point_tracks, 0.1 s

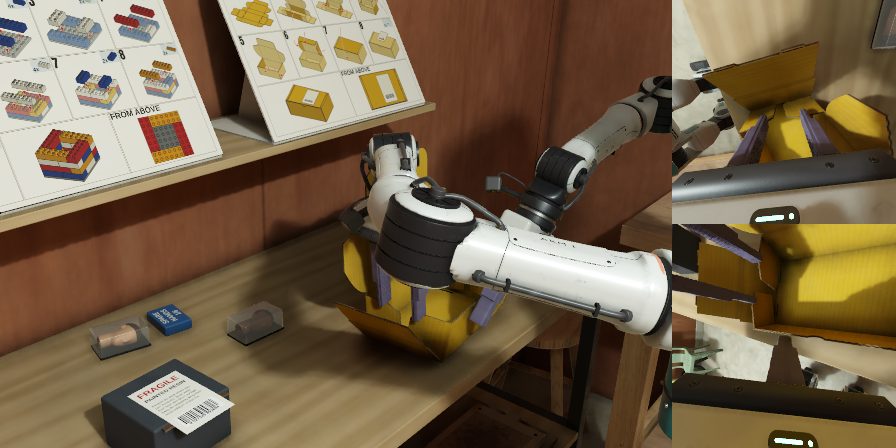R 226 145 1137, -46 88 8, 53 21 82, 0. L 102 124 1135, 9 84 53, -75 -29 59, 56. Base. Camera 618, 1 -93 -37
0: (516.5, 248.3, 1.128)
1: (477.1, 315.3, 1.129)
2: (481.8, 316.6, 1.146)
10: (396.7, 238.5, 1.072)
11: (381.1, 294.2, 1.157)
12: (420.3, 311.5, 1.112)
base: (0.000, 0.000, 0.000)

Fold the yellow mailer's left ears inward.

0: (515.9, 248.4, 1.129)
1: (476.5, 315.3, 1.130)
2: (481.3, 316.7, 1.147)
10: (400.4, 248.3, 1.075)
11: (386.4, 304.3, 1.157)
12: (417.8, 318.9, 1.122)
